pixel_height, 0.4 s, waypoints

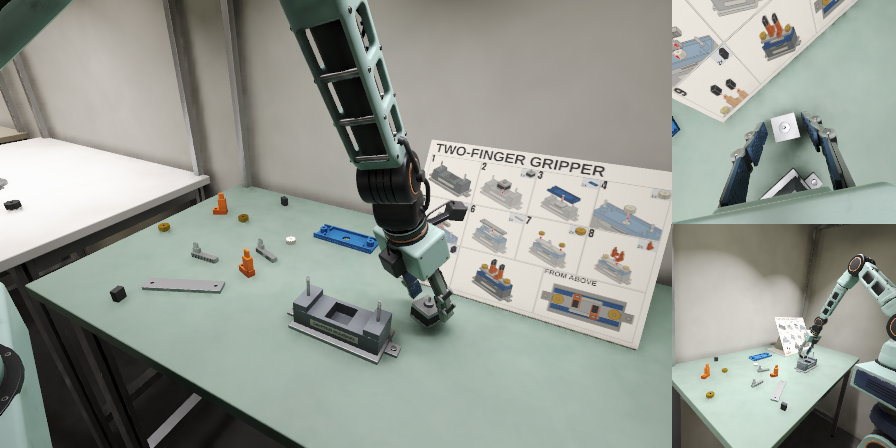R 170 411 495, 36 90 25, 56 1 -83, 62. Base. Camera 460, 1 47 88, 100 -1 0

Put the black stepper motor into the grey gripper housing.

R428298047500500500500 B500500500
